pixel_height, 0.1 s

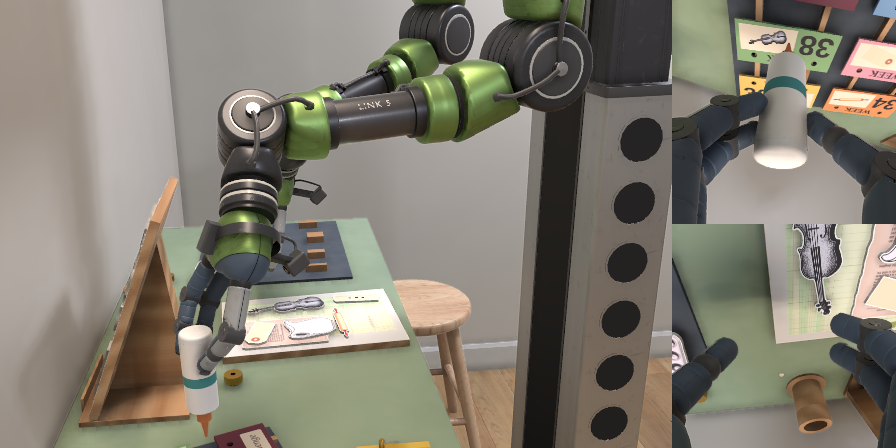R -133 444 1134, -22 96 -14, 20 -10 -98, 65, tips 0 -42 145, 12 40 147, -12 40 147. L -148 367 669, -38 90 -20, 47 0 -88, 25, tips 0 22 145, 12 -20 147, -12 -21 147. Base. Camera 540, -1 33 94, 100 2 0

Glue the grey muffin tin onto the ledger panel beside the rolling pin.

R238240095505514495501t500500501i500500500m500500500 L200349173500500500485t500485494i500513495m500512496 B500500500
